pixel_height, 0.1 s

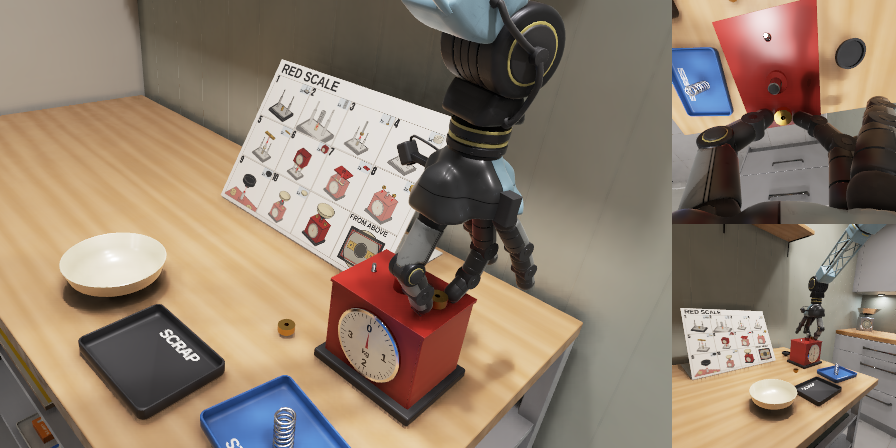R 155 359 507, -1 100 0, 84 1 53, 25, tips 0 -26 175, 30 112 168, 0 22 177, -30 112 167. Camera 514, 5 49 87, 100 -9 0

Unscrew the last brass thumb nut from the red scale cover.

R439290155499549500495t500504500i500513489m500499501r500512490
